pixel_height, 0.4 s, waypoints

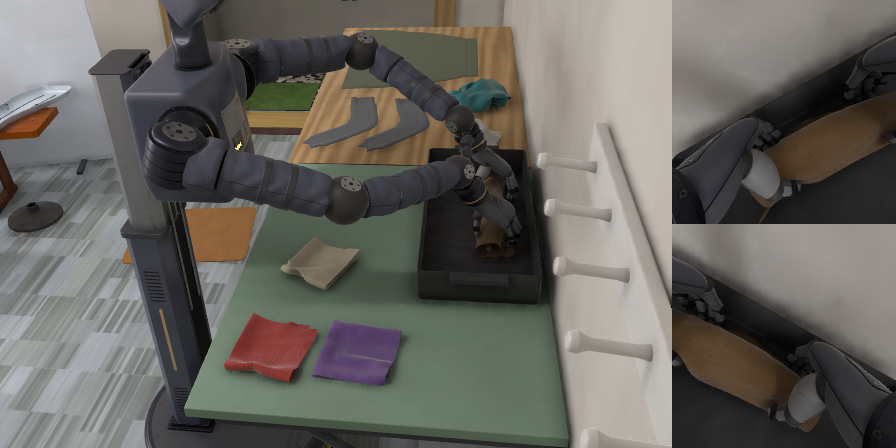R 314 981 1407, -5 97 22, 99 8 -15, 54, tips 15 12 124, 21 82 125, 4 81 125, -13 82 122, -28 85 109. L 336 980 1550, -12 97 -19, -98 -9 15, 54, tips 15 -12 124, 21 -81 125, 4 -81 125, -13 -83 122, -28 -84 109. Base. Camera 1019, -3 55 83, 100 6 0

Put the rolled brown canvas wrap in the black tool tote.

R493232038500500501507t500496500i500503500m500504500r500503500l500503500 L491200039501499500508t500504500i500496500m500496500r500497500l500496500 B499500500
